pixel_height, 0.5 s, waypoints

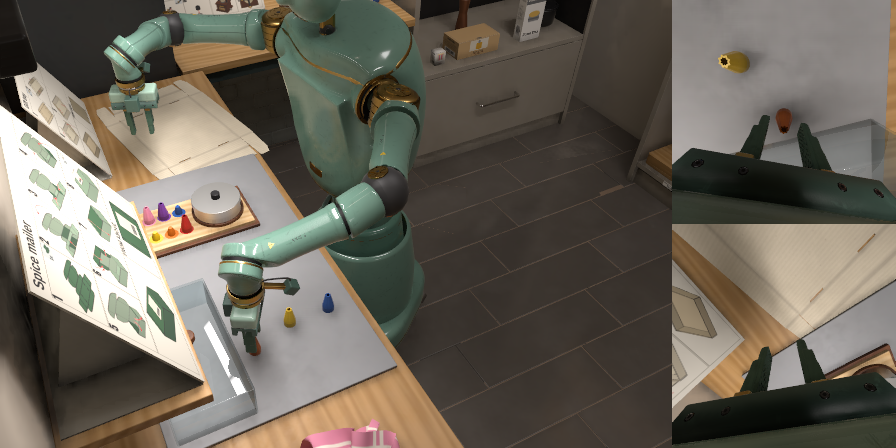R -505 943 1417, 0 100 1, 100 0 8, 36. L -168 1030 809, 0 100 0, -6 0 -100, 40. Base. Camera 1084, 0 67 74, 100 0 0

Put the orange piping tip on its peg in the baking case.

R141128141 L253345025500500500500 B500500500
